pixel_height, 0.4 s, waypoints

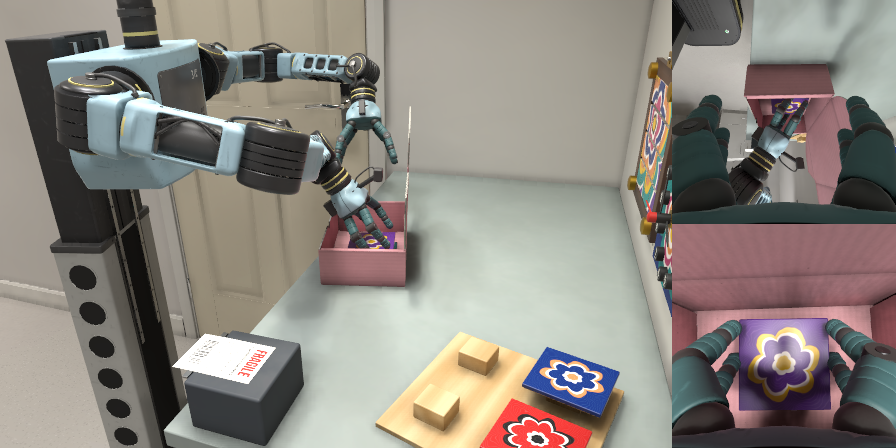R 67 472 995, 56 82 -9, -16 0 -99, 77, tips 19 -47 131, 19 47 131, -19 52 130, -19 -52 131. L 51 362 1195, -2 82 -58, 99 -5 -10, 112, tips 19 66 131, 19 -66 131, -19 -66 131, -19 66 131. Base. Camera 517, -2 40 91, 100 5 0

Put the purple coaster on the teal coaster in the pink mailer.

R378241033500500500510t500495500i500505500m500457496r500543496 L364157155t500500500i500501500m500501500r500500500 B500500500
